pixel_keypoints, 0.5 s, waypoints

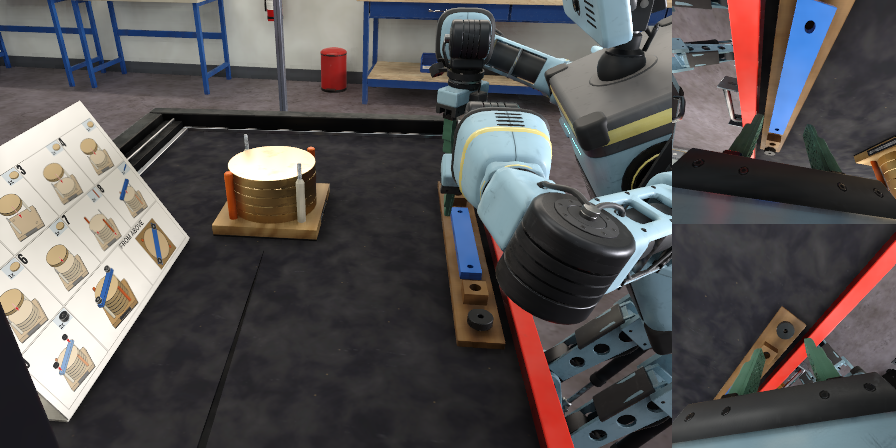R 253 -169 1107, 1 86 52, 72 -37 59, 56. L 230 -26 933, 5 54 84, -99 -5 9, 57. Base. Camera 528, -1 -87 -50

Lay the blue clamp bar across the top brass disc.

R626292500 L638443528608501524647504525
